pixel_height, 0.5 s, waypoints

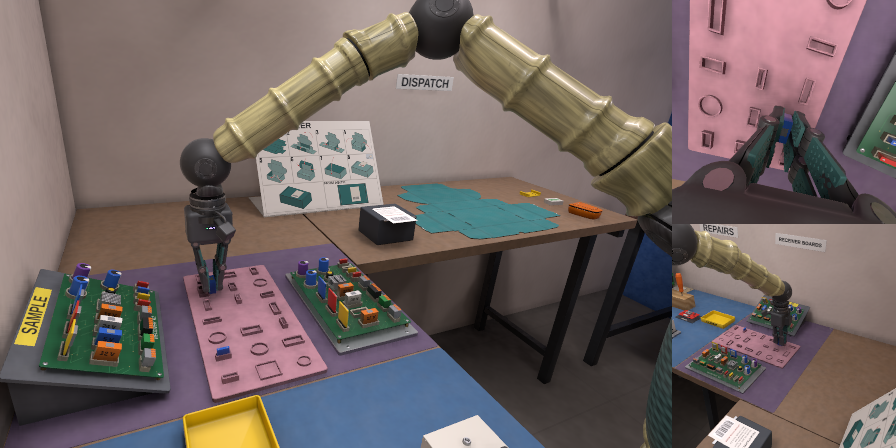R -221 415 724, -1 100 0, -92 -1 -40, 12. Base. Camera 448, 2 37 93, 100 -6 0

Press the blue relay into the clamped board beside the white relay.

R221261072500515500488
